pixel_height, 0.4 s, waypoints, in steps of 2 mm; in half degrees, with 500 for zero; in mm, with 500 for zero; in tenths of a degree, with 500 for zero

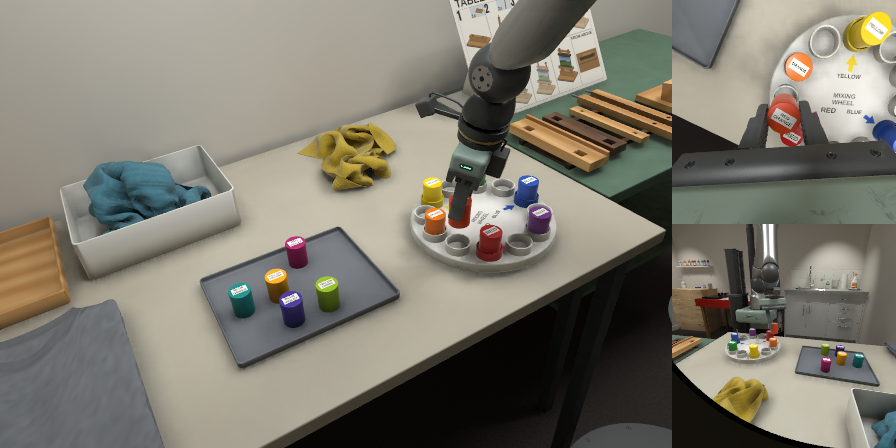R 153 490 686, -16 98 9, 44 -1 90, 33. Base. Camera 1361, -5 60 80, 100 9 0

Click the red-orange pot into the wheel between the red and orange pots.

R460205434500501500490 B500500500
